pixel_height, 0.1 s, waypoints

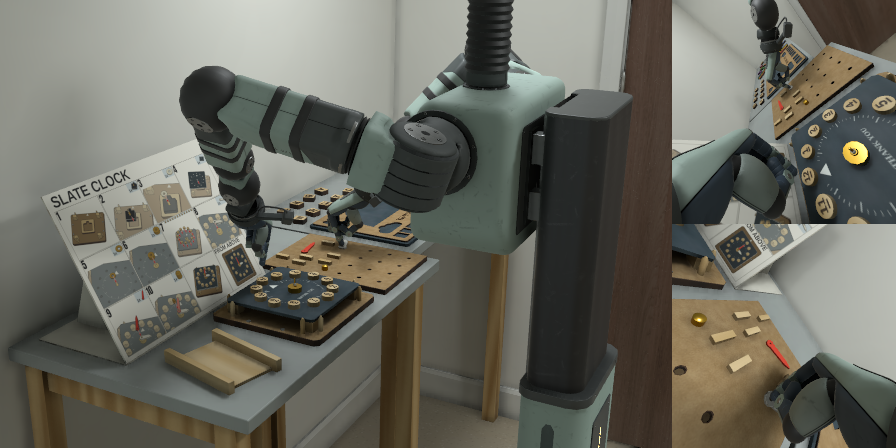R 14 715 1882, 0 100 0, -95 0 32, 0, tips 18 37 67, 14 40 105, 6 37 62, -8 33 56. L -136 656 1625, -1 100 1, -15 1 -99, 0, tips 18 -37 67, 14 -41 104, 5 -36 62, -8 -34 55. Base. Camera 741, 0 34 94, 100 0 0

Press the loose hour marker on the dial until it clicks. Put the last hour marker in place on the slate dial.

R341242022499500499500t501501500i500501500m500500501r500500500 L260260085499500499500t500500500i500500500m500500500r500501501 B501500500
